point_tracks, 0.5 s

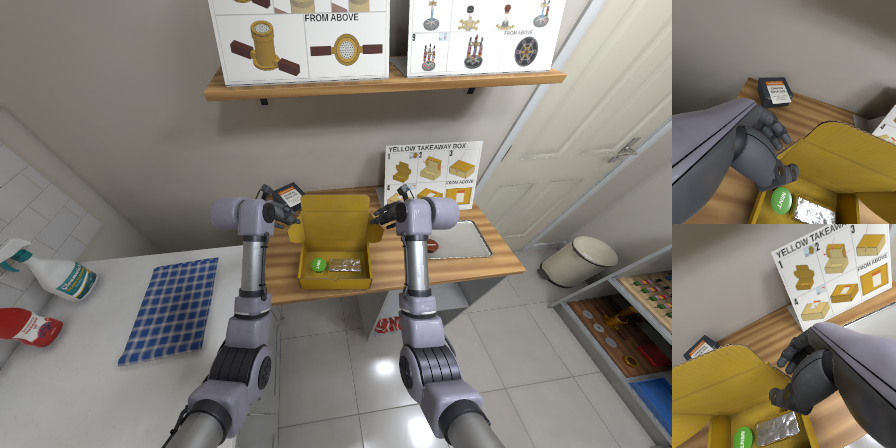R 127 -18 703, -73 32 60, 47 -41 78, 30, tips 15 26 124, 23 72 125, 5 70 125, -13 71 122, -33 71 109. L -131 -18 702, 73 31 61, 48 41 -78, 30, tips 15 -26 124, 23 -71 125, 5 -70 125, -13 -71 122, -33 -71 109. Base. Head 0 50. Camera 766, 0 -64 -77
0: (411.2, 203.2, 0.631)
1: (372.6, 220.6, 0.683)
2: (377.8, 214.3, 0.723)
3: (0.015, 0.026, 0.124)
4: (0.023, 0.072, 0.125)
5: (0.005, 0.070, 0.125)
6: (-0.013, 0.071, 0.122)
7: (-0.033, 0.071, 0.109)
10: (256.9, 203.3, 0.630)
11: (295.8, 220.3, 0.683)
12: (290.5, 214.2, 0.722)
13: (0.015, -0.026, 0.124)
14: (0.023, -0.071, 0.125)
15: (0.005, -0.070, 0.125)
16: (-0.013, -0.071, 0.122)
17: (-0.033, -0.071, 0.109)
base: (0.000, 0.000, 0.000)
head: (0.002, 0.873)

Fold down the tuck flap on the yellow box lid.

0: (419.8, 191.3, 0.612)
1: (378.7, 209.7, 0.660)
2: (381.3, 198.7, 0.698)
3: (0.015, 0.022, 0.124)
5: (0.005, 0.072, 0.125)
6: (-0.013, 0.073, 0.122)
7: (-0.033, 0.073, 0.109)
10: (248.1, 192.2, 0.610)
11: (289.7, 210.1, 0.659)
12: (286.9, 198.9, 0.697)
13: (0.015, -0.022, 0.124)
14: (0.023, -0.072, 0.125)
15: (0.005, -0.072, 0.125)
16: (-0.013, -0.073, 0.122)
17: (-0.033, -0.073, 0.109)
